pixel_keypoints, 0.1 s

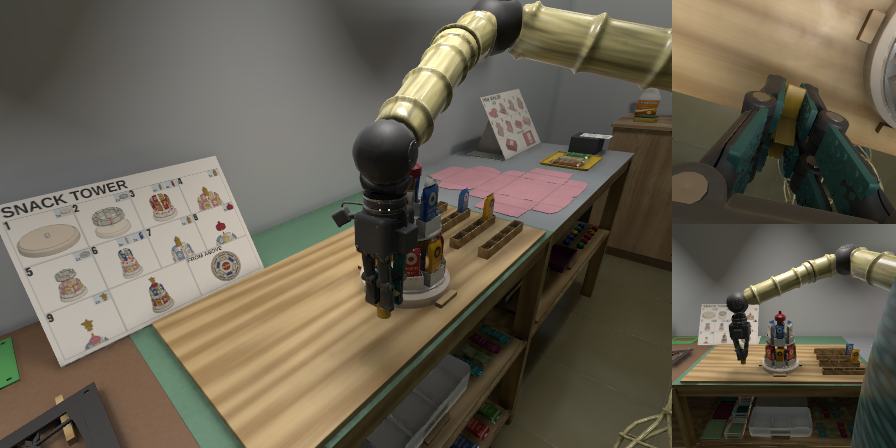R 78 112 585, 5 91 42, 70 -33 63, 11. Base. Camera 1246, -5 -91 -42

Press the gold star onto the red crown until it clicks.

R548450463544561472552554460 B500500500
